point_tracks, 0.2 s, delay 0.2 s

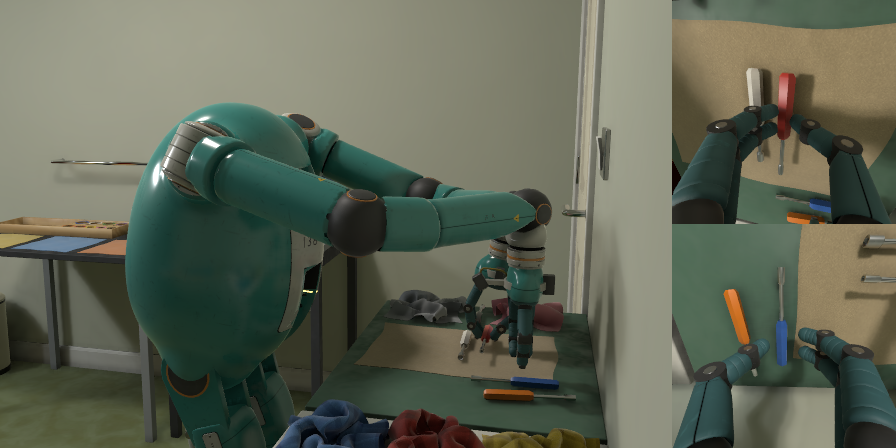R 303 210 1216, 0 98 18, 19 -17 97, 31, tips 0 -25 146, 12 24 147, -12 24 147. L 285 201 1402, -16 96 22, 95 22 -24, 12, tips 0 15 146, 12 -14 147, -12 -14 147. Base. Camera 1299, -1 -98 -17
0: (524.0, 280.4, 1.195)
1: (521.5, 357.2, 1.192)
2: (519.8, 346.4, 1.241)
3: (0.000, -0.025, 0.146)
4: (0.012, 0.024, 0.147)
5: (-0.012, 0.024, 0.147)
10: (499.7, 269.2, 1.376)
11: (494.6, 331.6, 1.399)
12: (477.9, 327.4, 1.406)
13: (0.000, 0.015, 0.146)
14: (0.012, -0.014, 0.147)
15: (-0.012, -0.014, 0.147)
base: (0.000, 0.000, 0.000)

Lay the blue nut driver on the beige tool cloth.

0: (525.9, 286.6, 1.192)
1: (522.7, 363.5, 1.189)
2: (523.5, 352.7, 1.237)
10: (498.6, 273.2, 1.378)
11: (490.2, 334.7, 1.402)
12: (479.7, 332.0, 1.407)
13: (0.000, 0.001, 0.140)
14: (0.012, -0.003, 0.143)
15: (-0.012, -0.002, 0.142)
